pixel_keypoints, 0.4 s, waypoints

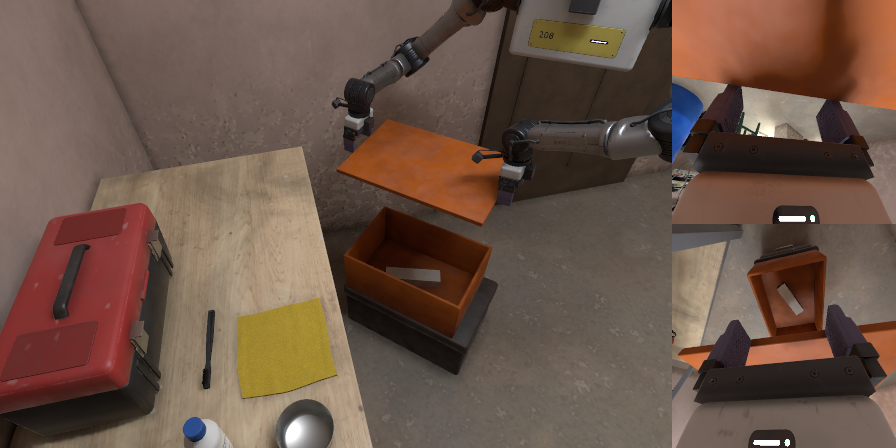R 74 -279 1379, 2 68 74, 56 -62 55, 94. L 490 -96 1166, 12 73 68, 56 -61 56, 92. Base. Camera 1629, -6 -70 -71

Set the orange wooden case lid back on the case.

R525343517516402514534377514 L672407525669442523657473528 B500500500
